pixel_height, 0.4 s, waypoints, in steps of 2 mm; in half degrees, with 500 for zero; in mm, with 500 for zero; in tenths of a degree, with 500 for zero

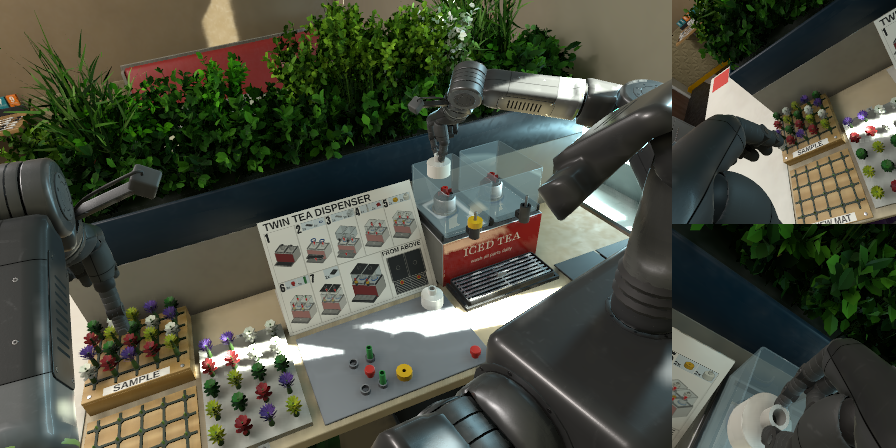R 185 500 978, 0 100 2, -21 -2 98, 8, tips 16 30 124, 15 61 125, 7 45 63, -10 43 56, -22 42 51. L -328 357 411, 0 100 0, 51 0 -86, 96, tips 15 12 123, 21 -106 124, 4 -106 125, -13 -107 122, -28 -104 102. Base. Camera 1670, -7 56 82, 99 13 0

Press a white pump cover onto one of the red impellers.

R444156562501483500492t503520494i504482492r499500500l500500501 L113295657500500500500 B500500500
